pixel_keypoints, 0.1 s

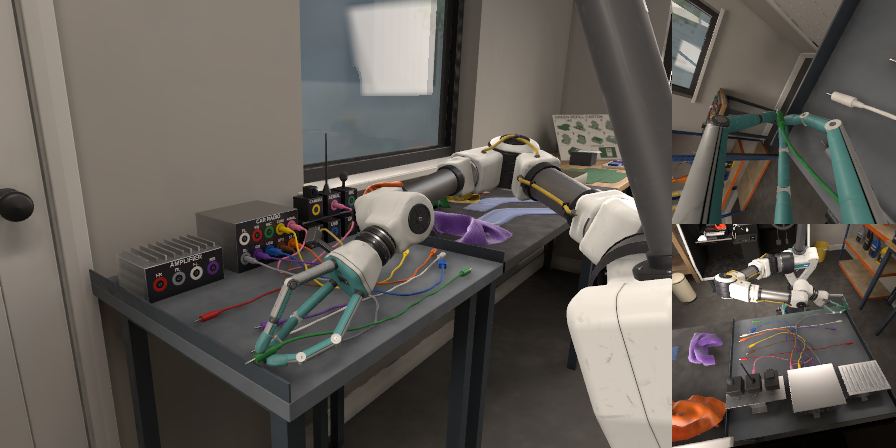R -85 171 597, -66 62 -42, 37 76 54, 7, tips 0 -18 199, 4 3 199, -5 2 199. Base. Camera 357, 0 -97 -26

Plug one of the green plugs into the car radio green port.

R494599500430686503438699496t500507498i492494496m508496497 B500500500
